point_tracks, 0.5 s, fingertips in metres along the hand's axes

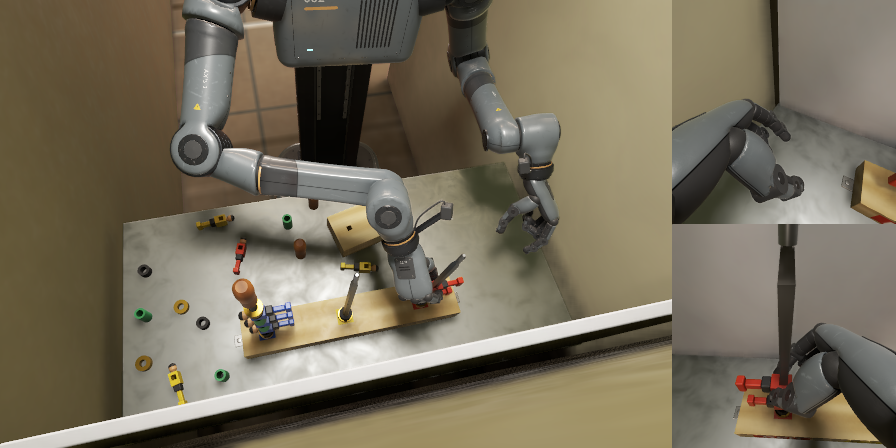R 193 124 805, 51 28 81, -7 95 -29, 6, tips 17 28 124, 24 57 125, 6 45 64, -14 43 57. L 387 27 880, -42 71 56, -83 -56 9, 32, tips 17 -13 123, 27 -80 125, 6 -44 75, -13 -40 66. Camera 949, 4 -41 -91
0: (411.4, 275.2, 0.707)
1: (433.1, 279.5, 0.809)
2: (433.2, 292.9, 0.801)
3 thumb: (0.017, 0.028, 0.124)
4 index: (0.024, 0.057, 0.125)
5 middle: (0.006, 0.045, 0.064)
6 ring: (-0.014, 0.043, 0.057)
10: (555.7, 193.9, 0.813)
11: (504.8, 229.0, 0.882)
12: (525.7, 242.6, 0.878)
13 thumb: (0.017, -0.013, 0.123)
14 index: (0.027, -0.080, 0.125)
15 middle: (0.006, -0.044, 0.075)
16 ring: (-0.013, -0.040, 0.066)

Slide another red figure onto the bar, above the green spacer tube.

0: (410.8, 275.6, 0.711)
1: (432.6, 281.6, 0.811)
2: (432.6, 291.7, 0.805)
3 thumb: (0.017, 0.030, 0.123)
4 index: (0.024, 0.056, 0.124)
10: (555.6, 193.8, 0.813)
11: (504.7, 228.9, 0.883)
12: (525.6, 242.5, 0.878)
14 index: (0.026, -0.080, 0.125)
